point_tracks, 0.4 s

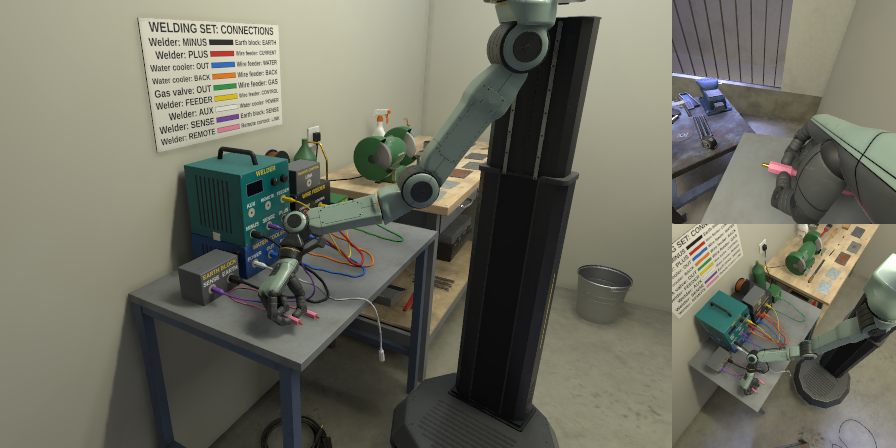R -112 252 1162, 31 95 3, -72 25 -65, 1, tips 22 40 128, 25 69 130, 8 52 80, -14 49 71. Base. Camera 1480, 0 -93 -37
0: (276.3, 277.5, 1.158)
1: (294.1, 320.6, 1.169)
2: (287.6, 323.9, 1.156)
3: (0.022, 0.040, 0.128)
4: (0.025, 0.069, 0.130)
5: (0.008, 0.052, 0.080)
6: (-0.014, 0.049, 0.071)
base: (0.000, 0.000, 0.000)

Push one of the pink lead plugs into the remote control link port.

0: (276.0, 271.5, 1.152)
1: (293.9, 315.0, 1.162)
2: (287.7, 318.1, 1.149)
3: (0.025, 0.056, 0.120)
4: (0.027, 0.054, 0.122)
5: (0.008, 0.053, 0.076)
6: (-0.014, 0.050, 0.068)
